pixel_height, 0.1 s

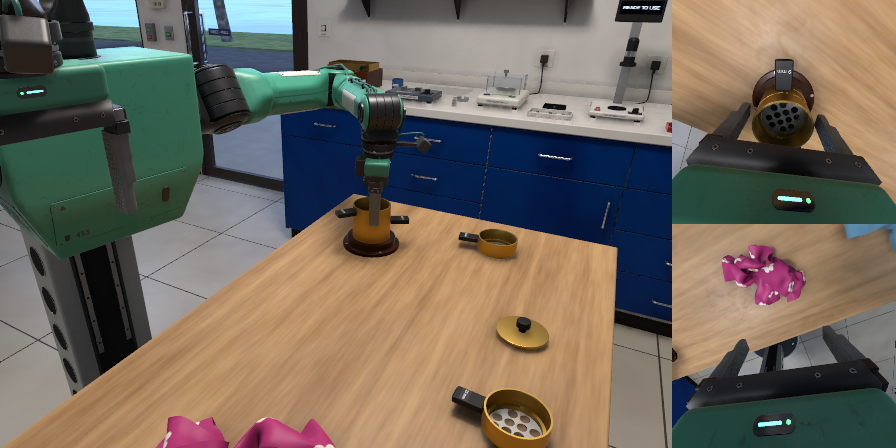R -231 168 360, 0 100 0, -66 0 -75, 110. L 86 414 943, -1 100 -1, -13 -1 -99, 96. Base. Camera 497, 0 43 90, 100 0 0

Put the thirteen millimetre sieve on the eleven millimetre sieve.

R054219329 L375206088500500500514 B500500500
